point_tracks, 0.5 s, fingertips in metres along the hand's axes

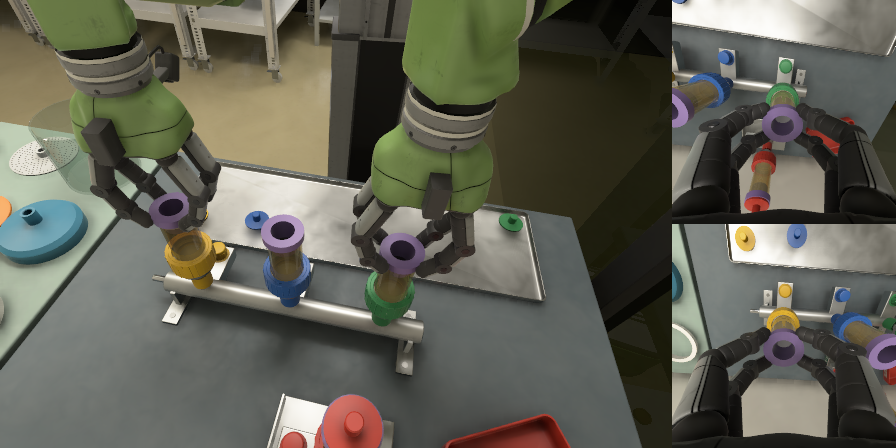R -183 -19 401, -5 65 76, 99 11 -3, 27, tips 19 -22 146, 18 21 146, -18 22 146, -18 -22 146. L 71 28 376, -4 65 76, 100 9 -3, 27, tips 19 20 146, 18 -23 146, -18 -23 146, -18 19 146. Base. Camera 518, 4 -65 -76
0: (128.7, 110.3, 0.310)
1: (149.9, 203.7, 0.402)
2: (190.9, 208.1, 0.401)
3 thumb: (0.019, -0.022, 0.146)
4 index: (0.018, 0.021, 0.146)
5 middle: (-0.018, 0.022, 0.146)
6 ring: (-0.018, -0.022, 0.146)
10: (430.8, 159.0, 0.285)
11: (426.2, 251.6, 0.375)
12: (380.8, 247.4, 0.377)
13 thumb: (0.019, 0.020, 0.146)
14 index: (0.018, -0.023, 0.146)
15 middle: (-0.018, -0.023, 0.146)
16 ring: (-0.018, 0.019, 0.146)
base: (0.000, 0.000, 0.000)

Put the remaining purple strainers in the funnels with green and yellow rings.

0: (131.1, 115.9, 0.315)
1: (157.8, 207.8, 0.406)
2: (185.8, 210.8, 0.405)
3 thumb: (0.019, -0.013, 0.143)
4 index: (0.019, 0.006, 0.140)
5 middle: (-0.017, 0.007, 0.141)
6 ring: (-0.017, -0.006, 0.141)
10: (428.9, 164.5, 0.290)
11: (417.6, 254.0, 0.380)
12: (387.0, 251.2, 0.381)
13 thumb: (0.018, 0.009, 0.142)
14 index: (0.019, -0.006, 0.141)
15 middle: (-0.017, -0.006, 0.141)
16 ring: (-0.017, 0.003, 0.141)
